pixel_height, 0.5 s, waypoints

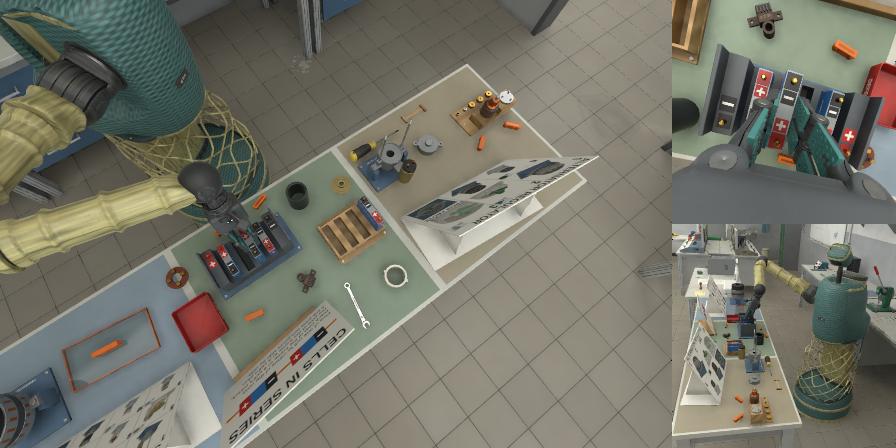R -233 832 221, 20 94 -28, -82 0 -58, 22. Base. Camera 960, 1 95 30, 100 -1 0

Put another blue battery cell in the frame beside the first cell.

R247238118500500500478 B500500500
